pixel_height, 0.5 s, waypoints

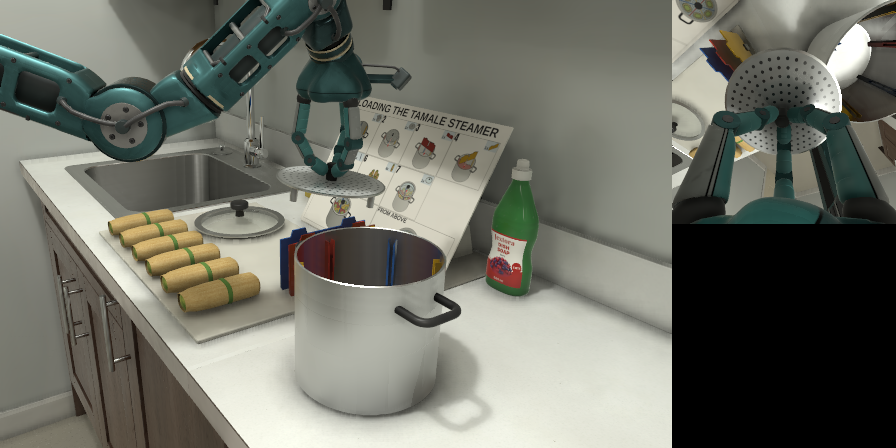R -1 211 800, 0 100 0, -43 0 -90, 12, tips 0 -16 151, 11 6 150, -11 7 150. Camera 449, 1 35 94, 100 -2 0

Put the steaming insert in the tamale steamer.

R367189245500506488488t500513494i485491491m516491490
